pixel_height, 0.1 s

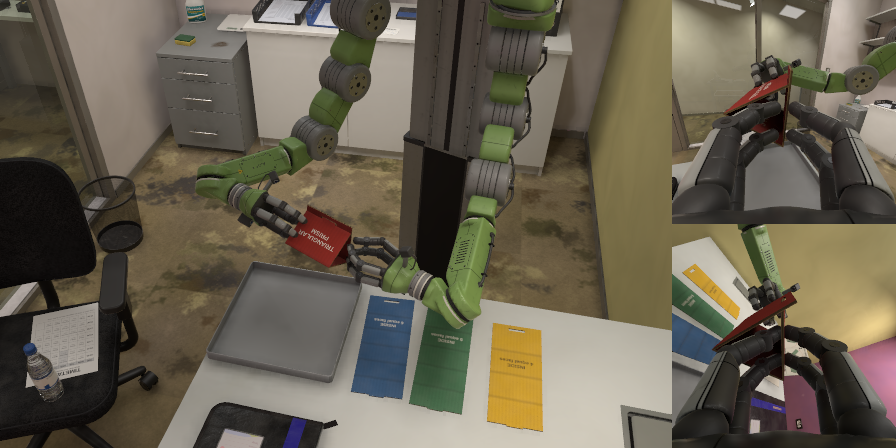R -106 900 1058, 81 9 -57, -20 -89 -42, 0, tips 18 -7 146, 18 5 146, -18 5 146, -18 -8 146. L 19 933 1014, -82 -9 57, 57 -4 82, 7, tips 18 12 146, 18 -11 146, -18 -14 146, -18 11 146. Base. Camera 1250, -2 64 76, 100 2 0

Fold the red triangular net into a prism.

R297229345502503499500t500522487i500466478m500468479r500529482 L361254312501500496502t500501500i500499501m500500500r500502500 B500500500
